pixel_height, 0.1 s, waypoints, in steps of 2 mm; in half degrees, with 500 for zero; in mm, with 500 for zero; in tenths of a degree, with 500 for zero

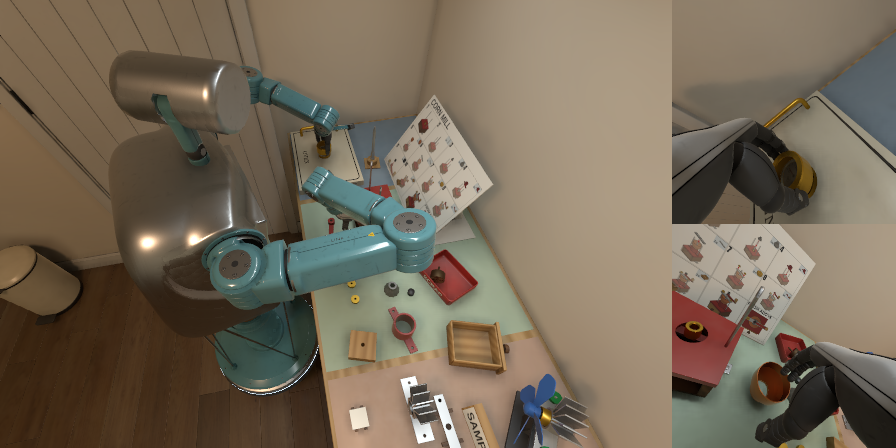R 46 758 515, 0 100 0, 98 0 -21, 72, tips 15 3 124, 21 90 125, 4 90 126. L -74 818 966, 0 100 0, 34 0 -94, 51, tips 15 -12 125, 21 -78 126, 4 -78 125. Base. Camera 1666, -3 81 59, 100 4 0

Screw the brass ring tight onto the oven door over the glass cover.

R360232454500500500499t500501500i500500500m500500500 L324146420500500500486t501484498i499511499m500506499 B500500500
